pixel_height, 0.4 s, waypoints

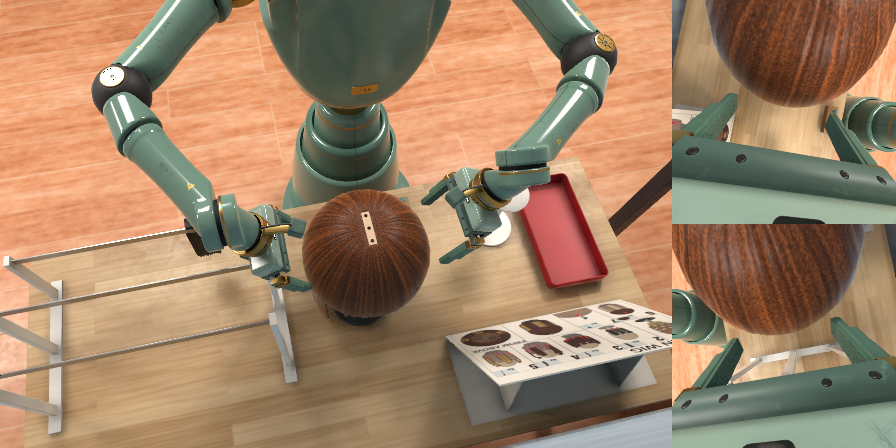R -65 894 366, 48 87 11, 21 1 -98, 110. L 189 893 418, -48 87 -10, -20 0 98, 110. Base. Camera 1205, 0 90 43, 100 0 0

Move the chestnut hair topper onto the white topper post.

R301261273500500500500 L429237274 B500500500
